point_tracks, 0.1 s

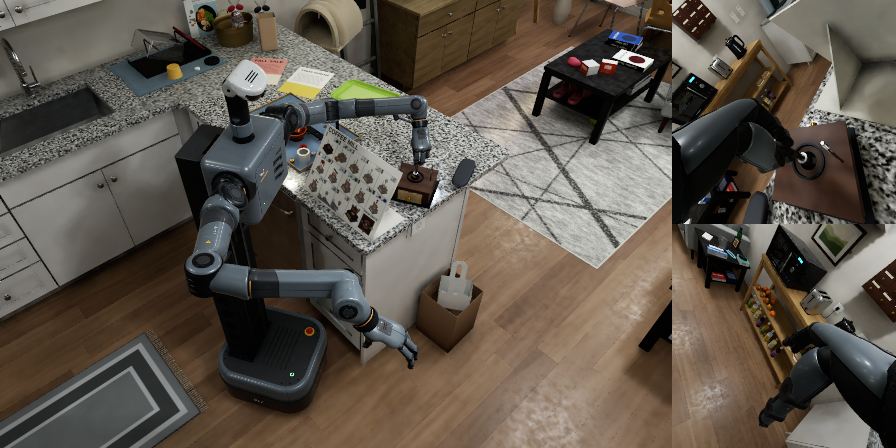R 136 319 1335, 2 70 72, 97 16 -18, 96, tips 16 -13 122, 29 106 123, 6 107 124, -18 107 121. L 325 -255 2100, 3 69 72, -15 -71 68, 2, tips 17 -36 123, 24 -55 125, 6 -56 125, -14 -43 56. Base. Camera 1494, -2 -70 -71
0: (390.9, 321.3, 1.249)
1: (366.0, 343.2, 1.346)
2: (410.9, 352.3, 1.324)
3: (0.016, -0.013, 0.122)
4: (0.029, 0.106, 0.123)
5: (0.006, 0.107, 0.124)
6: (-0.018, 0.107, 0.121)
10: (418.2, 135.6, 2.014)
11: (415.0, 158.0, 2.108)
12: (416.4, 161.5, 2.093)
13: (0.017, -0.036, 0.123)
14: (0.024, -0.055, 0.125)
15: (0.006, -0.056, 0.125)
16: (-0.014, -0.043, 0.056)
base: (0.000, 0.000, 0.000)

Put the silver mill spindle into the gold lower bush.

0: (390.7, 321.2, 1.249)
1: (366.0, 343.1, 1.346)
2: (410.8, 352.2, 1.324)
3: (0.017, -0.012, 0.122)
4: (0.029, 0.107, 0.123)
10: (418.2, 135.5, 2.014)
11: (415.0, 157.9, 2.109)
12: (416.4, 161.5, 2.093)
13: (0.017, -0.035, 0.123)
14: (0.024, -0.055, 0.124)
15: (0.006, -0.056, 0.124)
16: (-0.013, -0.042, 0.057)
